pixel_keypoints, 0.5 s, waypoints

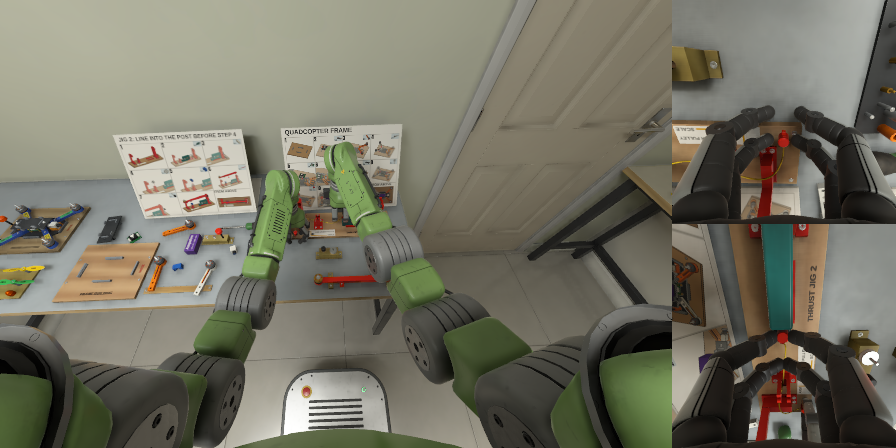R 13 -29 859, 0 59 81, 4 81 -58, 9, tips 18 -14 146, 18 11 146, -18 4 146, -18 -7 146. L -143 44 851, 0 59 81, -100 3 -3, 21, tips 18 18 147, 18 -18 147, -18 -20 146, -18 17 146. Base. Head -2 54. Camera 740, 0 -59 -81

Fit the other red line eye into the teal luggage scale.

R503452504502484500503490507t500509496i500488494m500487494r500512494 L453486501451517501465517501t500500500i500500500m500501500r500507502 B500500500
